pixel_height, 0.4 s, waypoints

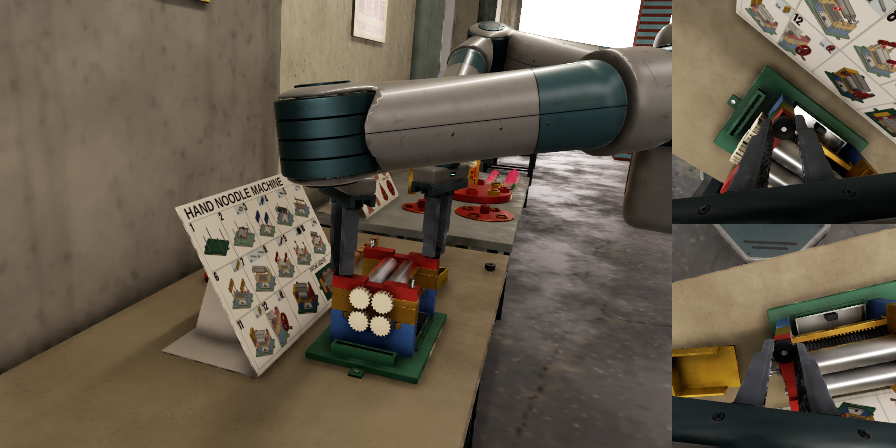R 208 325 1016, 0 100 1, -67 0 -74, 25. L 26 325 900, 0 100 0, -41 0 91, 27. Base. Camera 483, 1 27 96, 100 -5 0

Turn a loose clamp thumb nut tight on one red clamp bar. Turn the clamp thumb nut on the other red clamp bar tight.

R433247158500502500475 L341264158500539500473 B500500500
